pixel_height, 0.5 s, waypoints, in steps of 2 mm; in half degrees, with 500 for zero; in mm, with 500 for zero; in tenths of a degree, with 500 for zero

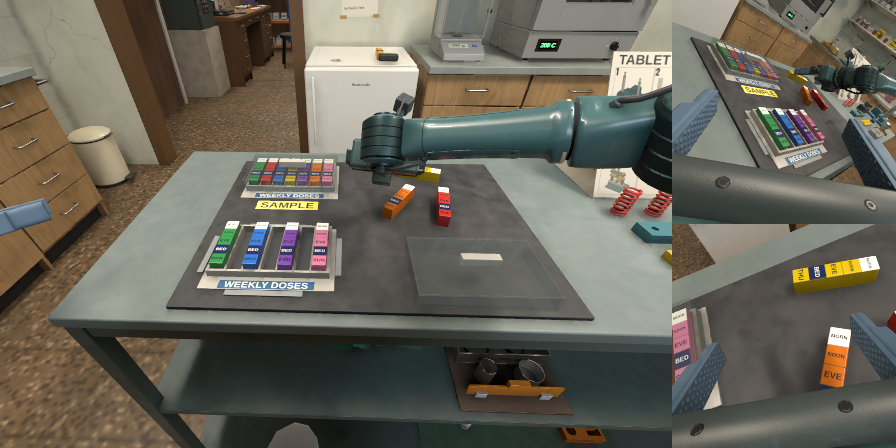R 100 300 556, 17 61 78, 98 1 -22, 110. L -359 218 295, 70 7 71, 67 -39 -63, 110. Base. Camera 1185, 0 63 78, 100 0 0

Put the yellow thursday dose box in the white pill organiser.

R419149441496511501500 B500500500
